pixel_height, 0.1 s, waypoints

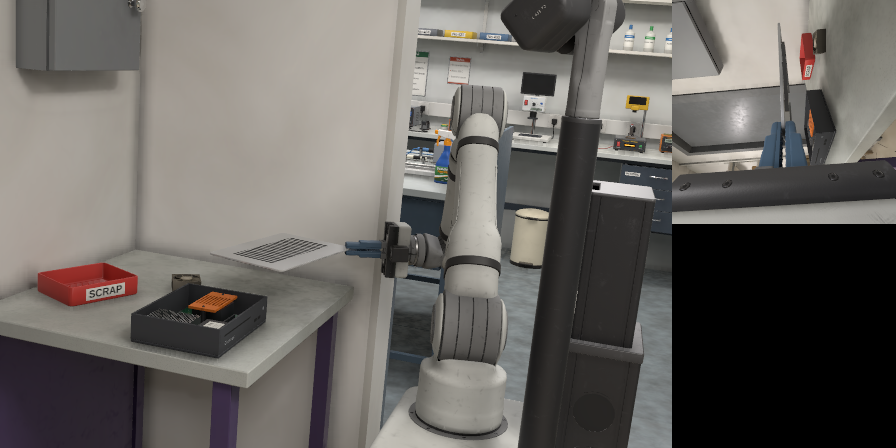R 64 414 1707, -98 1 -17, 1 100 0, 3. Camera 544, 2 21 98, 100 -8 0

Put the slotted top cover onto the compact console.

R338251131500493501497
